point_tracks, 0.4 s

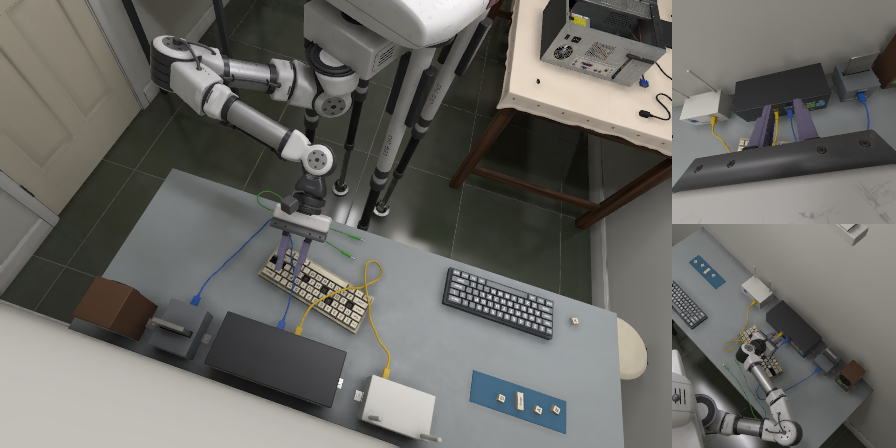R -97 88 738, -29 95 13, -95 -30 4, 28. Base. Camera 945, 10 -45 -89
0: (304.0, 210.0, 0.723)
1: (298.7, 269.5, 0.737)
2: (276.6, 262.5, 0.739)
base: (0.000, 0.000, 0.000)

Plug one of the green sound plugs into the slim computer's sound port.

0: (303.9, 209.2, 0.723)
1: (298.6, 268.8, 0.737)
2: (276.4, 261.7, 0.739)
base: (-0.051, -0.058, 0.000)
